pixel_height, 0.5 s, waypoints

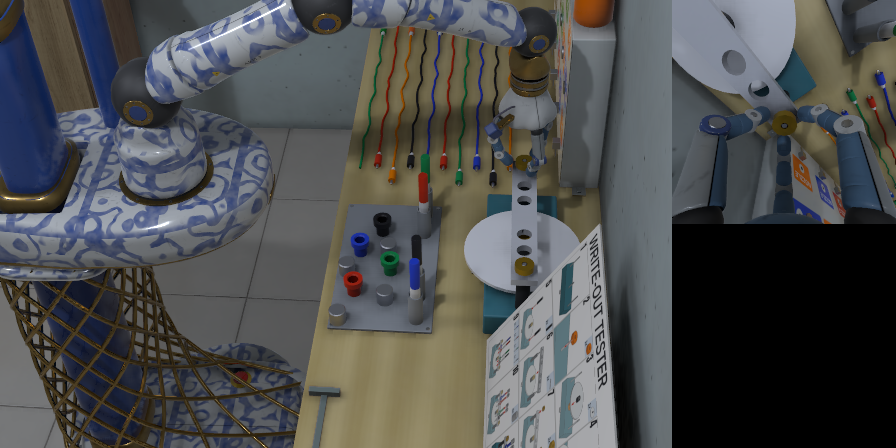R 230 1164 1379, 0 100 0, -27 0 96, 37, tips 0 -27 147, 23 13 147, -23 13 147. Base. Camera 1302, -5 68 73, 100 7 0

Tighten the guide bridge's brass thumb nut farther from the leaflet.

R524159136500460500475t500509500i492496500m508495500
